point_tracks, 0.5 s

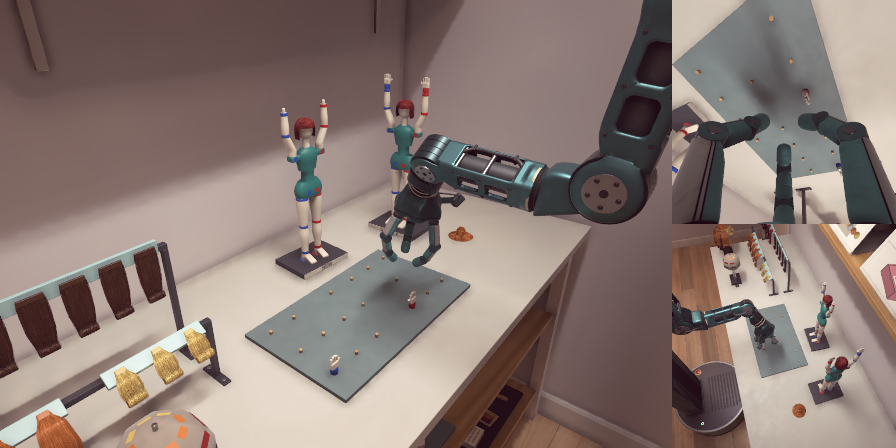R 142 61 950, -15 87 47, -15 45 -88, 38, tips 0 -28 153, 24 14 153, -23 13 152. Base. Camera 596, -2 -90 -44
0: (418.2, 200.1, 0.894)
1: (404.8, 245.6, 0.976)
2: (404.3, 259.9, 0.924)
3: (0.000, -0.028, 0.153)
4: (0.024, 0.014, 0.153)
5: (-0.023, 0.013, 0.152)
base: (0.000, 0.000, 0.000)

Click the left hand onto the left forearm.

0: (414.2, 223.4, 0.879)
1: (404.0, 266.5, 0.963)
2: (419.7, 282.2, 0.917)
